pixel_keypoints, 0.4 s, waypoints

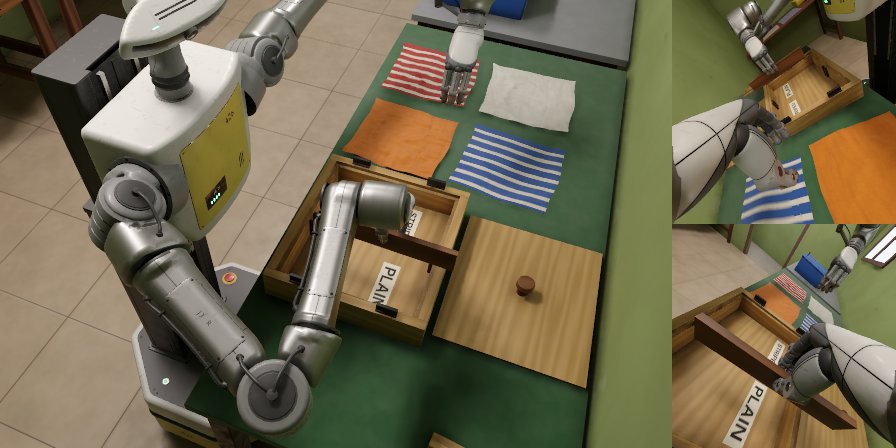R 102 18 1150, -1 64 77, 36 -72 60, 6, tips 16 37 134, 24 59 135, 6 59 135, -11 59 131. L 273 -322 1365, -1 64 77, 27 -74 61, 50, tips 13 -18 134, 25 -84 135, 6 -84 135, -11 -84 131. Base. Camera 1064, 1 -63 -77

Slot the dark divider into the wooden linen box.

R543423546538488544541479540t500535484i497479490m499488493r500497498 L621233500614285501610313498t500500500m500500500r500500500 B500500500
